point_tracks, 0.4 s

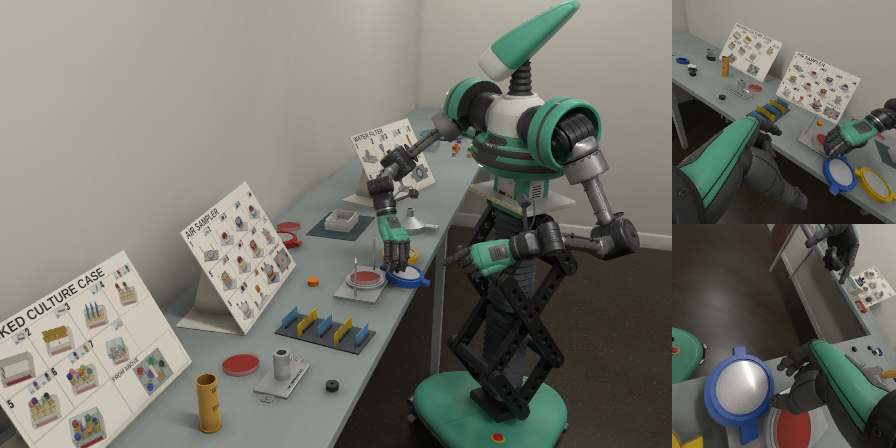R 172 109 1787, -5 92 40, 39 38 -84, 39, tips 14 21 127, 23 74 129, 3 75 129, -15 75 125, -32 74 112. L 318 86 1551, -34 26 91, 91 -15 38, 68, tips 15 9 124, 15 -103 124, 6 -44 74, -10 -40 66, -21 -39 60. Base. Camera 828, -1 -93 -36
0: (399.4, 222.6, 1.740)
1: (390.7, 256.9, 1.812)
2: (400.5, 265.9, 1.763)
3: (0.014, 0.021, 0.127)
4: (0.023, 0.074, 0.129)
5: (0.003, 0.075, 0.129)
6: (-0.015, 0.075, 0.125)
7: (-0.032, 0.074, 0.112)
10: (491.2, 247.0, 1.443)
11: (478.6, 254.8, 1.568)
12: (448.9, 261.0, 1.535)
13: (0.015, 0.009, 0.124)
14: (0.015, -0.103, 0.124)
15: (0.006, -0.044, 0.074)
16: (-0.010, -0.040, 0.066)
17: (-0.021, -0.039, 0.060)
base: (0.000, 0.000, 0.000)

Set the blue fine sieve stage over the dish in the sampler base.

0: (403.1, 221.1, 1.747)
1: (389.8, 250.8, 1.844)
2: (406.7, 269.0, 1.745)
3: (0.016, -0.026, 0.115)
4: (0.021, 0.118, 0.116)
5: (0.004, 0.119, 0.117)
6: (-0.013, 0.120, 0.114)
7: (-0.028, 0.116, 0.093)
10: (491.2, 246.9, 1.443)
11: (478.7, 254.7, 1.568)
12: (448.9, 261.0, 1.535)
13: (0.014, 0.010, 0.124)
14: (0.015, -0.104, 0.124)
16: (-0.010, -0.040, 0.065)
